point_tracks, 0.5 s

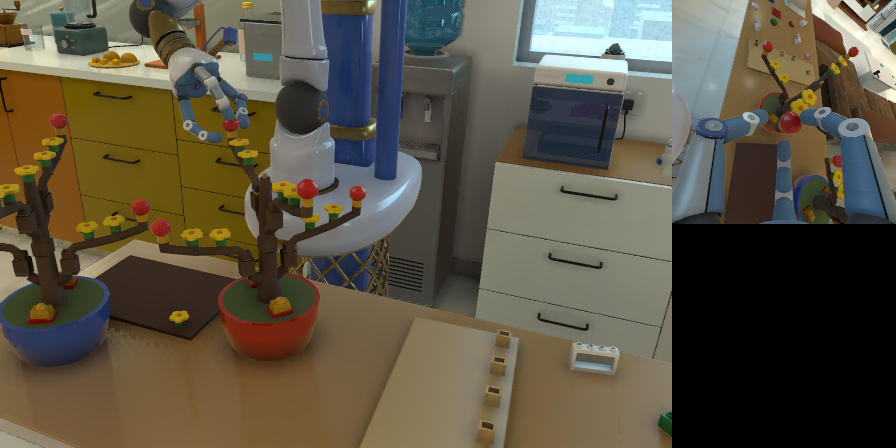R -175 -163 994, 57 78 -26, -65 24 -72, 42, tips 0 -29 146, 26 15 146, -25 14 146. Base. Camera 585, 1 -91 -42
0: (189.2, 69.3, 1.026)
1: (241.6, 119.9, 1.017)
2: (211.7, 124.5, 0.972)
3: (0.000, -0.029, 0.146)
4: (0.026, 0.015, 0.146)
5: (-0.025, 0.014, 0.146)
base: (0.000, 0.000, 0.000)

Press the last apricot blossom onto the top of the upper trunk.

0: (186.0, 64.7, 1.029)
1: (238.9, 115.0, 1.021)
2: (207.4, 119.6, 0.974)
3: (0.000, -0.031, 0.147)
5: (-0.026, 0.015, 0.147)
